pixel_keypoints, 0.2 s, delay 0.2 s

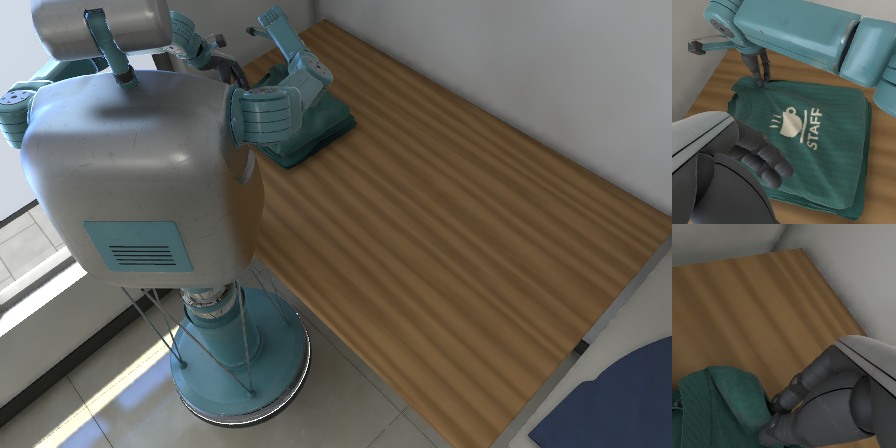R -135 -474 1641, -5 73 69, 53 -56 63, 0, tips 16 40 126, 22 53 126, 2 48 125. L -234 -317 1302, 41 79 46, -13 55 -82, 50, tips 15 -14 124, 21 -79 125, 4 -79 125. Base. Camera 1888, -6 -59 -80

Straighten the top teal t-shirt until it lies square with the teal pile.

R456216499454274500460267503t500506496i499500498m502511500 L380239500401316498409299502t500500500i500500500m500500500 B500500500
